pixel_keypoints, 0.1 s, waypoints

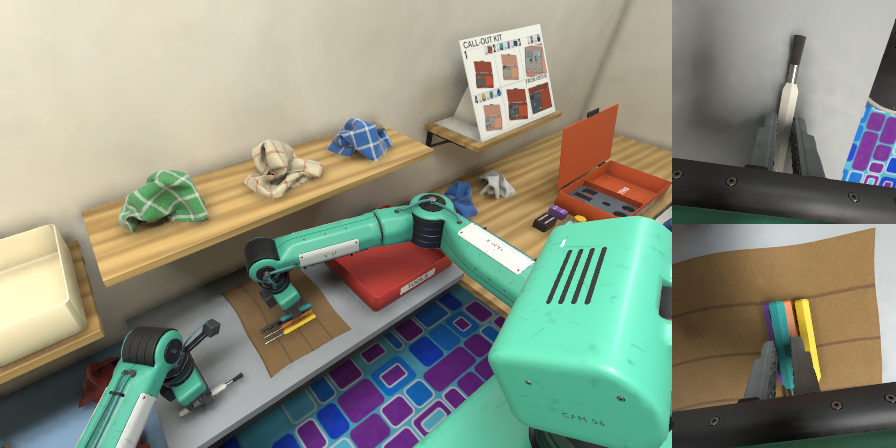R -104 212 914, 22 67 71, 57 50 -65, 15. L -269 353 767, 18 69 70, 63 46 -62, 15. Base. Camera 1605, -1 -79 -61

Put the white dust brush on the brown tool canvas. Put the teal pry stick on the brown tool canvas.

R441587502454623498460634504 L343717500373760503368746497 B500500500
